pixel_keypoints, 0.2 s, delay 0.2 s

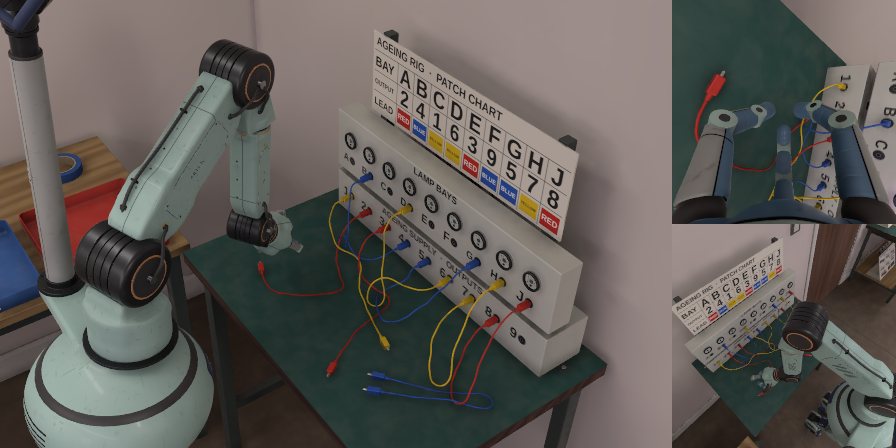R -117 33 1938, 22 12 97, 86 -50 -14, 25, tips 0 -20 147, 18 11 146, -18 10 146. Base. Camera 2090, 0 -78 -63

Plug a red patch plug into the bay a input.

R430550489421568488437549495i500500500m500500500 B500500500
